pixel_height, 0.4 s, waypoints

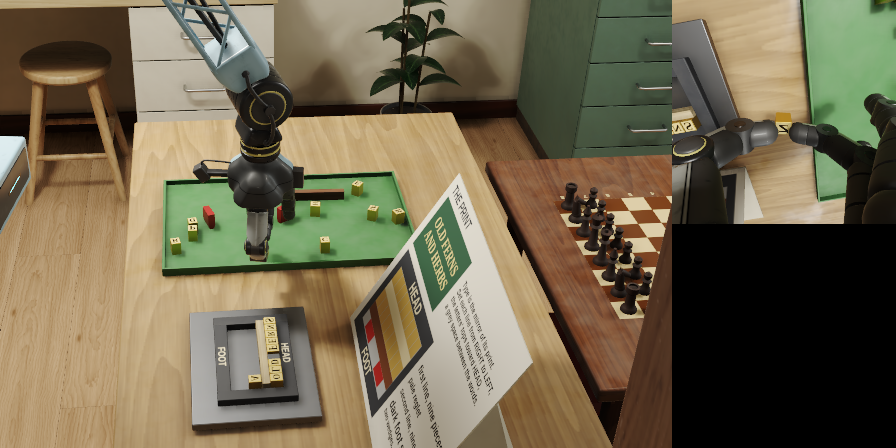R -88 944 1378, 1 100 7, 8 -7 99, 10, tips 0 -18 158, 30 94 176, 0 15 160, -30 98 175. Camera 1030, 2 55 84, 100 -3 0

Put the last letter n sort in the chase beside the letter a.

R255290087499578500490t500504498i500500500m500494497r500500500
